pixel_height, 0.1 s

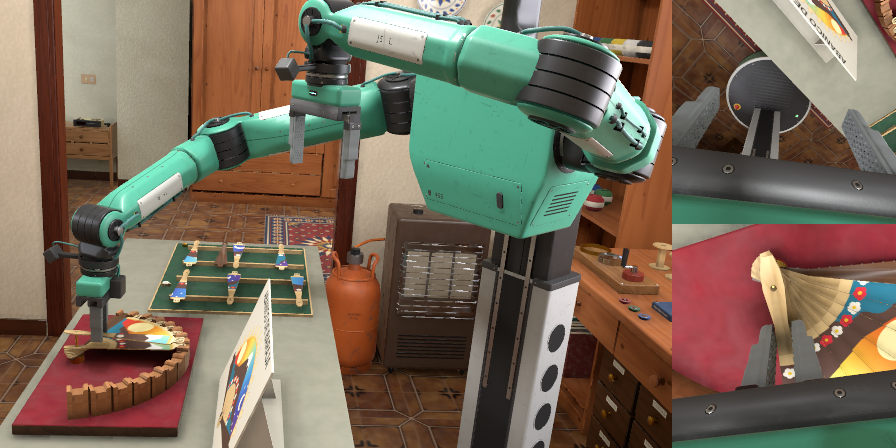R -401 589 1222, -2 100 0, 0 0 100, 15. L -8 212 1084, 0 100 0, -67 0 75, 110. Base. Camera 672, 2 27 96, 100 -7 0

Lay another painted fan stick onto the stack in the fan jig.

R098334078500500500485 L320162460 B500500500
